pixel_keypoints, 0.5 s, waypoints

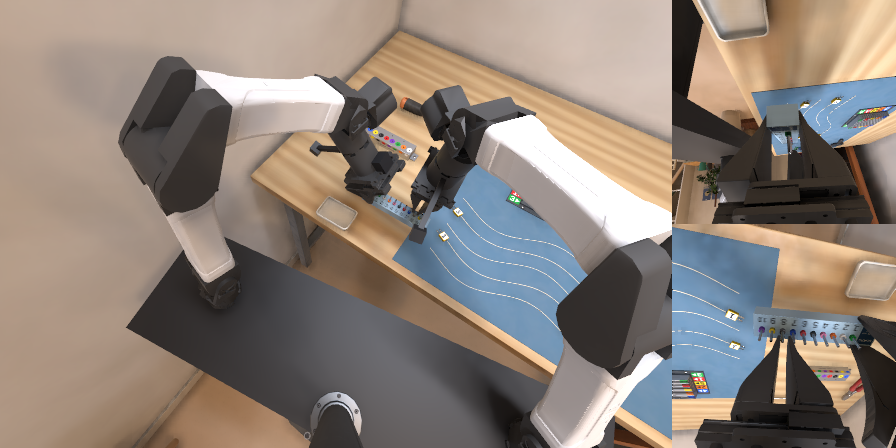R 164 -28 627, -1 25 97, -85 -51 12, 8. L 77 -64 671, 52 59 62, 53 -79 32, 30. Camera 684, 0 -45 -89

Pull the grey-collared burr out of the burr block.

R599447504587484502573471504 L507394500539445498530465502
